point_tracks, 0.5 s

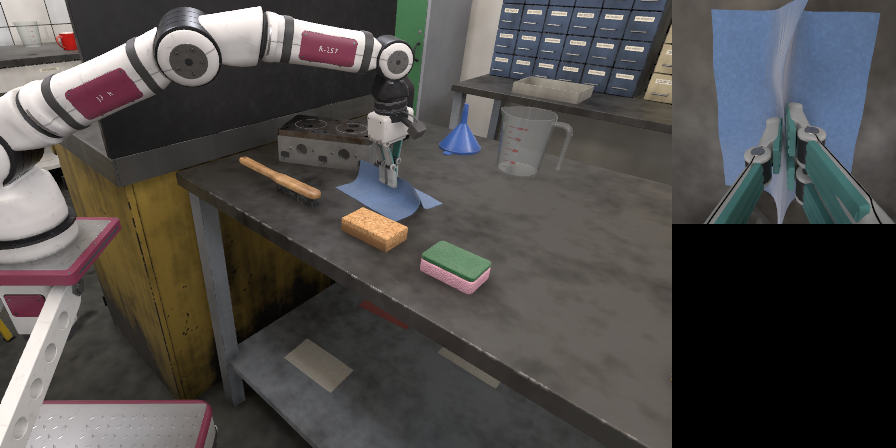R 118 -102 917, 7 83 56, -79 39 -47, 2. Camera 1281, 1 -86 -50
0: (389.6, 122.6, 0.850)
1: (393.5, 174.2, 0.922)
2: (386.0, 177.7, 0.912)

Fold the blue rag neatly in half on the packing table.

0: (389.6, 102.5, 0.827)
1: (402.4, 150.8, 0.908)
2: (395.8, 155.6, 0.902)
